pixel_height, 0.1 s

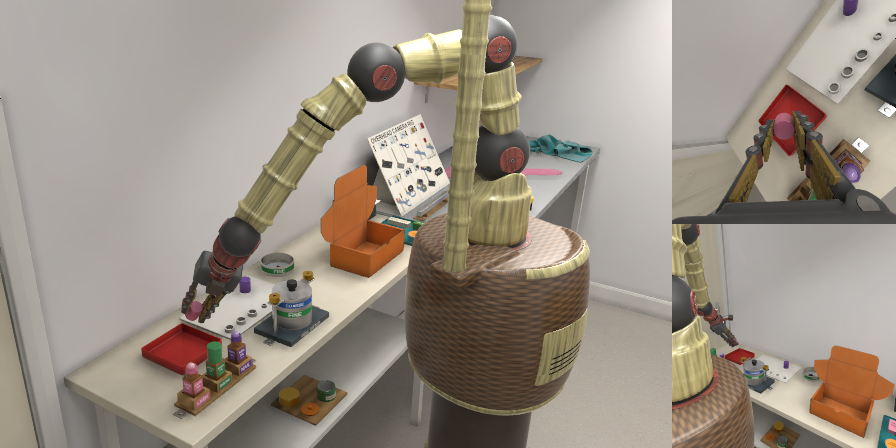R -308 777 1293, -45 82 36, 89 40 20, 29. Base. Camera 913, 1 40 92, 100 -1 0

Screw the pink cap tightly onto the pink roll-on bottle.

R193314146512463483471 B500500500
